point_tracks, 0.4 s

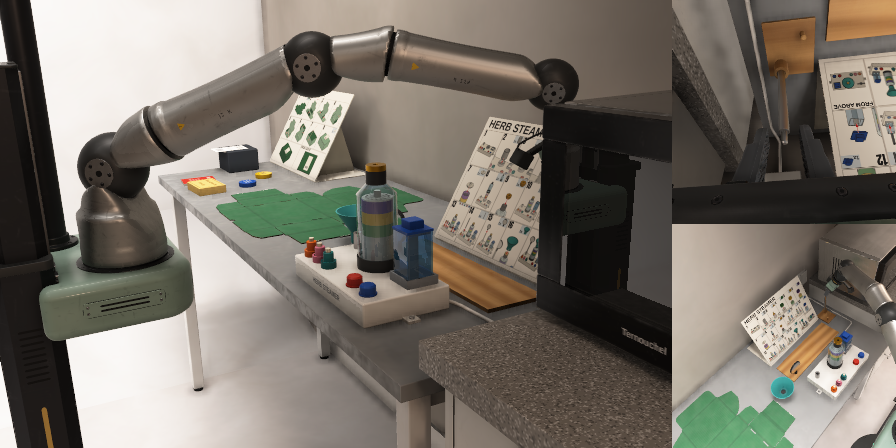R 412 -25 1139, 41 82 41, -41 -24 88, 30. Base. Camera 491, -4 -96 -28
0: (569.3, 143.7, 1.090)
1: (600.7, 211.0, 1.118)
2: (578.4, 204.3, 1.161)
base: (0.000, 0.000, 0.000)

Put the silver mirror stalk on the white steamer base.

0: (575.5, 162.4, 1.105)
1: (605.6, 228.0, 1.134)
2: (585.2, 221.3, 1.174)
